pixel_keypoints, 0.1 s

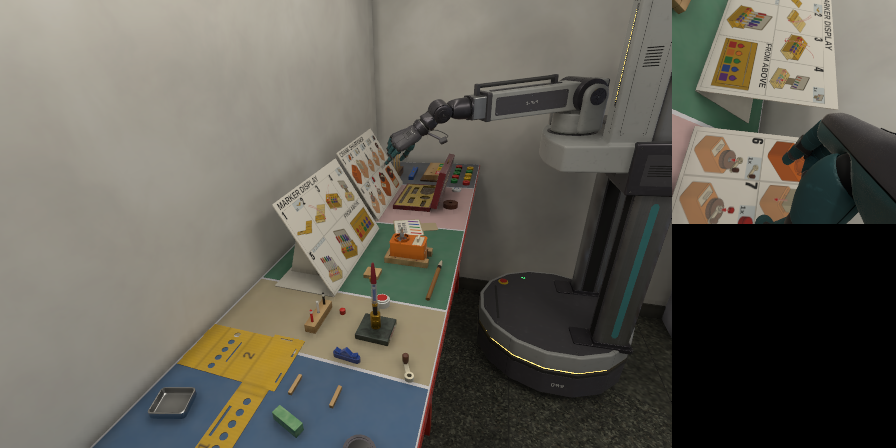R 220 -240 1369, -27 54 80, -84 28 -48, 34, tips 15 12 122, 15 85 123, 6 36 86, -9 31 78, -18 32 70. Base. Camera 1413, -9 -90 -43

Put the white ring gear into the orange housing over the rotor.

R570359551563392547551397542t500500500i500499500m499500500r500500499l500500501
